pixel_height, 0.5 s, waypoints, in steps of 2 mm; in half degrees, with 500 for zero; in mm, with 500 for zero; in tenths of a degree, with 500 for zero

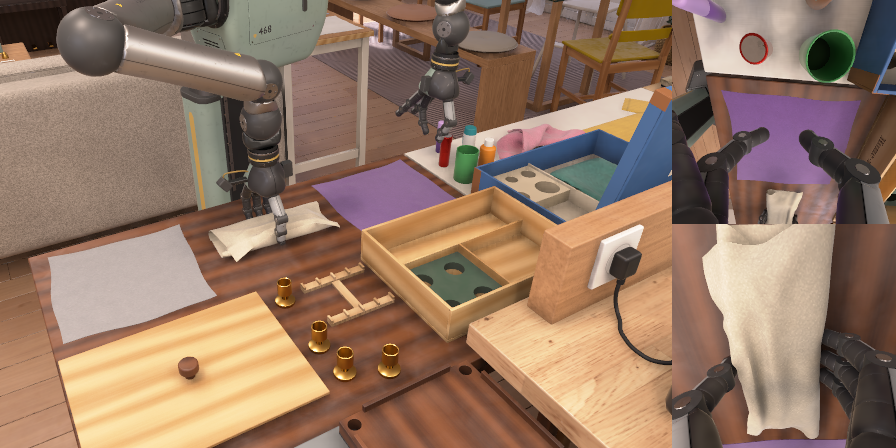R -136 684 1037, 0 100 1, -51 0 86, 81, tips 0 -55 144, 23 44 147, 0 43 147, -23 43 147. L 223 579 1265, -8 100 -5, 51 0 -86, 30, tips 0 25 144, 23 -102 129, 0 -23 147, -23 -102 129. Base. Camera 1505, 0 55 84, 100 0 0

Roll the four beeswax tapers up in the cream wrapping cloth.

R268221413500499500486t500510500i500498500m500496500r500495499 L432130463500499500500t500500500i500500500m500500500r500500500 B500500500
